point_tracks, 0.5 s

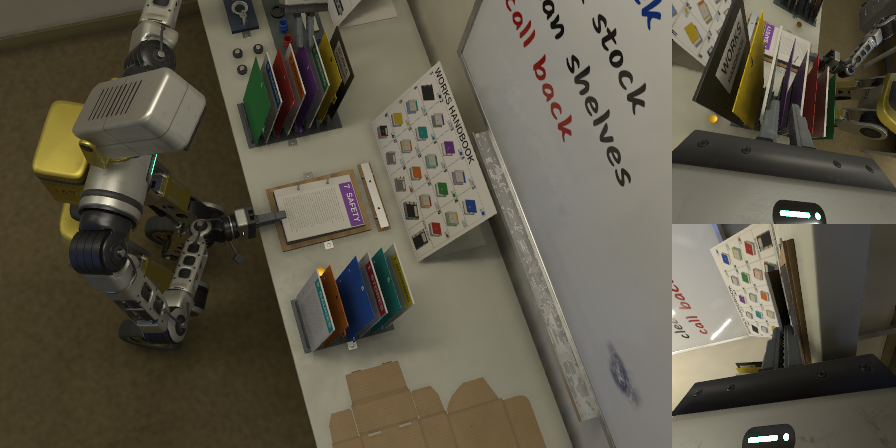R -142 -21 2014, 96 -22 20, -11 36 93, 3. L -78 -455 1931, 1 92 39, -93 16 -34, 15. Base. Camera 1916, 6 -34 -94
0: (235.1, 225.2, 1.990)
1: (280.5, 213.4, 2.003)
2: (280.1, 216.7, 2.025)
10: (302.2, -9.2, 1.885)
11: (297.1, 41.3, 1.925)
12: (310.2, 40.2, 1.937)
base: (0.000, 0.000, 0.000)

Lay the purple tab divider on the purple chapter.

0: (235.2, 225.3, 1.990)
1: (280.6, 213.7, 2.004)
2: (280.2, 216.5, 2.023)
10: (299.6, -1.4, 1.907)
11: (294.7, 48.3, 1.948)
12: (307.6, 47.2, 1.960)
